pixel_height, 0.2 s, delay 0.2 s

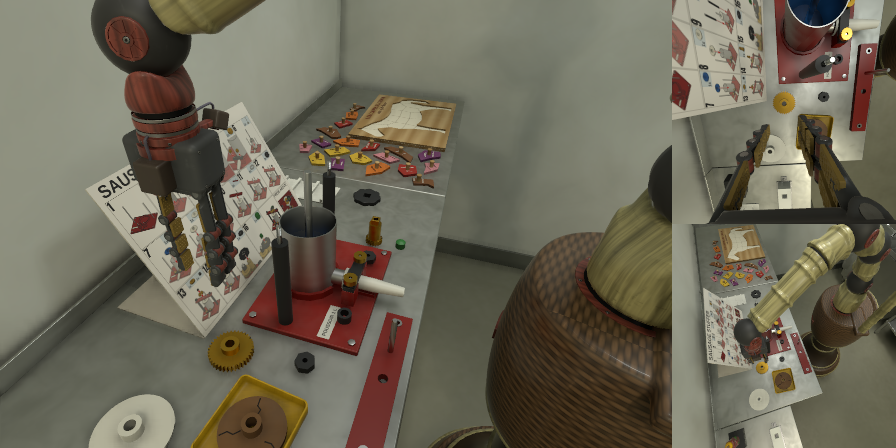R -171 346 400, 2 100 0, 95 -2 -31, 46. Camera 560, 1 58 81, 100 -2 0

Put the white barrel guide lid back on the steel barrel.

R153328160499500501500
